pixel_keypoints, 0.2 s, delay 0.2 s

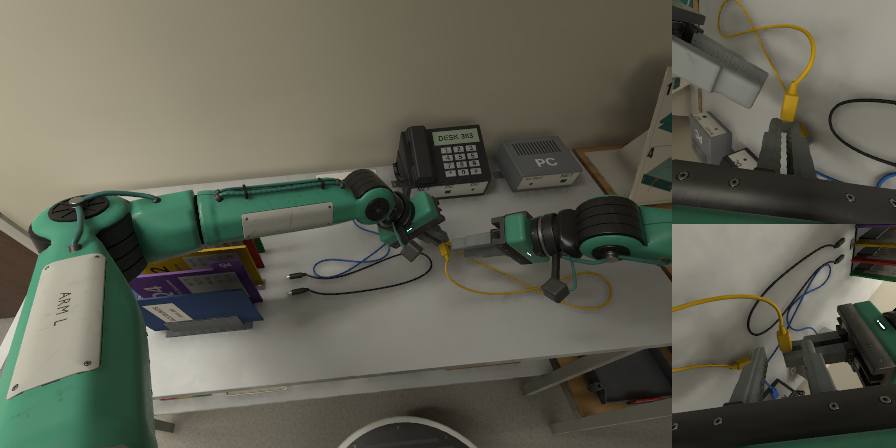R 238 45 609, -67 19 72, -73 -35 -58, 36. L 203 28 651, 74 34 58, -67 49 56, 7. Base. Camera 643, -5 -59 -80

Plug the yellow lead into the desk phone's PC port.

R681526531621546527606533529 L563487500596523497606517503 B500500500
